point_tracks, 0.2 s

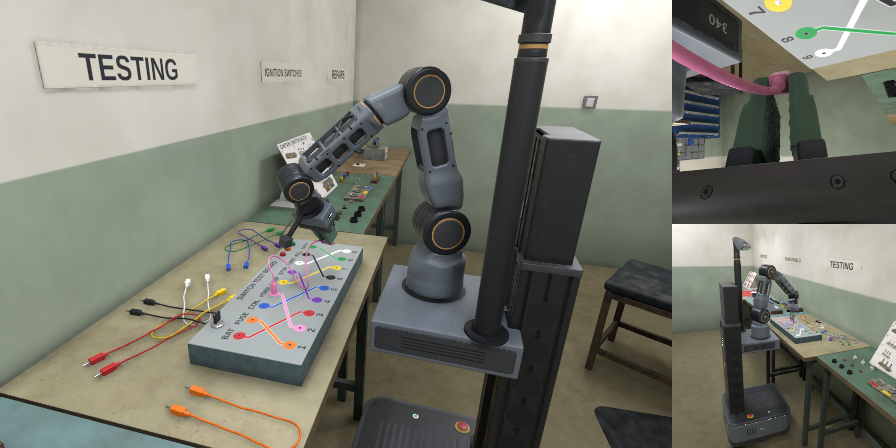R -20 29 1043, 37 64 67, -80 -15 59, 11. Base. Camera 532, 2 -94 -34
0: (307.1, 202.7, 0.962)
1: (331.8, 235.5, 1.034)
2: (322.2, 233.6, 1.052)
base: (0.000, 0.000, 0.000)

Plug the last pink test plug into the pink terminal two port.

0: (308.4, 197.5, 0.938)
1: (327.7, 236.6, 1.003)
2: (321.1, 235.6, 1.014)
